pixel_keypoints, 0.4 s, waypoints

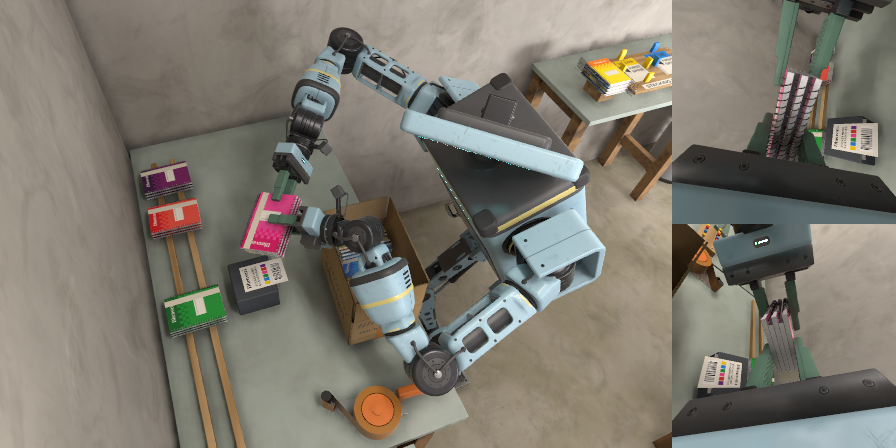R -127 -55 1154, -27 90 -35, -34 -43 -84, 28. L -130 -2 1125, -90 -10 43, 35 44 83, 32. Base. Camera 1211, 3 -61 -79

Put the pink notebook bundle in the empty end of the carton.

R460396499451475512436448485 L489506501444501490439495513 B499500500
